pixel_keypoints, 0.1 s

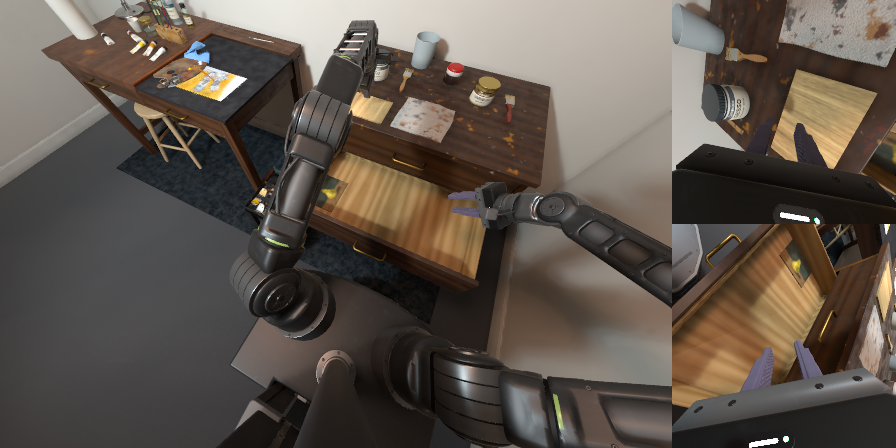R 366 -65 686, -31 -15 94, -36 -89 -26, 35. L 119 -491 811, 21 -11 97, -29 94 17, 35. Camera 1418, 0 -46 -89

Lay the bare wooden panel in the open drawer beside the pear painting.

R655471502 L529278532529315528534292528
